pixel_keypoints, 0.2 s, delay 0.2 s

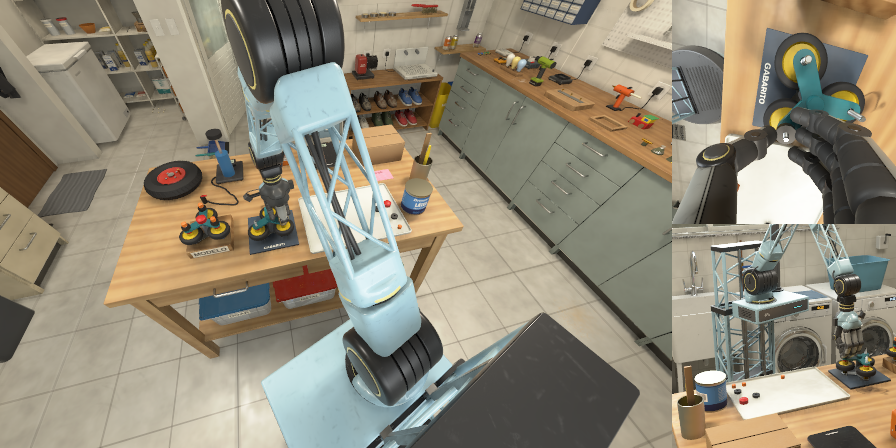R -204 -28 964, 0 65 76, -41 -69 59, 23, tips 0 -22 175, 30 17 177, 0 25 179, -30 17 177. Camera 1710, 0 -65 -76

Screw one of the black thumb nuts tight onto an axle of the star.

R439453501442491505446484496t500503499i500501501m500492498r500501501
